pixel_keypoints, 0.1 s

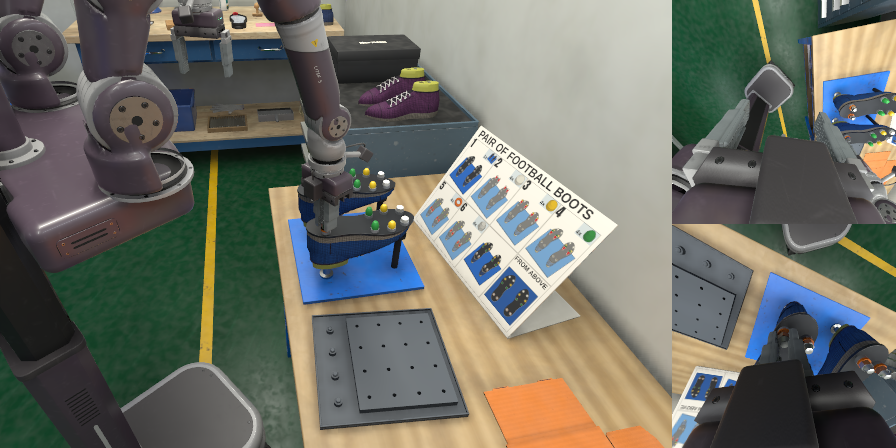R -20 -6 880, -3 79 62, -70 -46 55, 16. L -294 -352 974, -3 79 62, 99 12 -11, 94. Base. Camera 724, 3 -79 -62

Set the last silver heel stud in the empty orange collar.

R490419501497502498481488504 L361181500394270500346264500 B500500500
